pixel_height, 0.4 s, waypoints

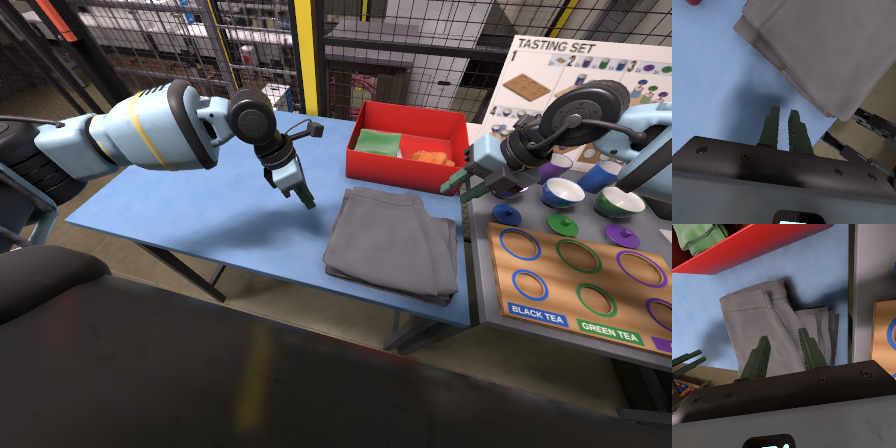R 254 345 329, -32 92 21, 91 36 -20, 40. L -62 387 344, 34 94 -3, 25 -13 -96, 14. Base. Head 14 54. Camera 503, 0 81 58, 100 0 0

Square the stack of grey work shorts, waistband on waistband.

R455191157 L319191107478465489503 B500500500
